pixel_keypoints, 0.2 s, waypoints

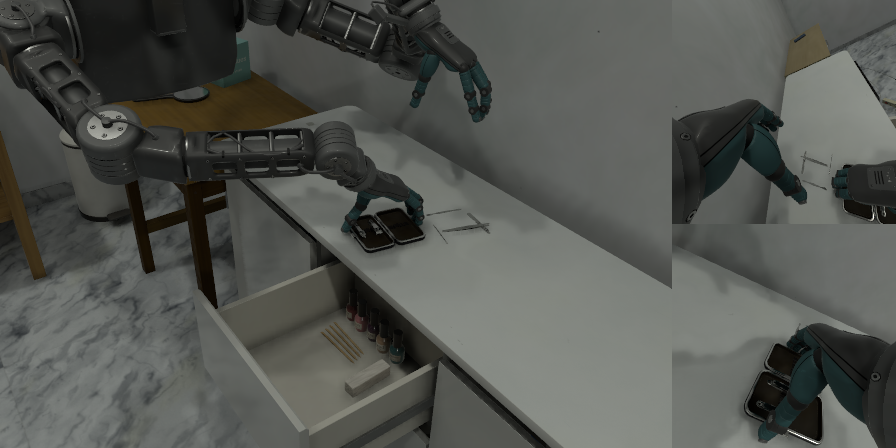R 85 -6 1223, -3 75 66, 93 -22 29, 96, tips 15 -24 117, 21 113 120, 4 114 122, -13 113 119. L 189 -200 1114, 1 85 52, -84 -27 46, 96, tips 15 12 123, 21 -106 124, 4 -106 125, -13 -107 122. Camera 906, 0 -83 -56

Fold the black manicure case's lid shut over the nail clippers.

R549419501514505501570485501t500500499i500495502m500498500r500498501 L614221500
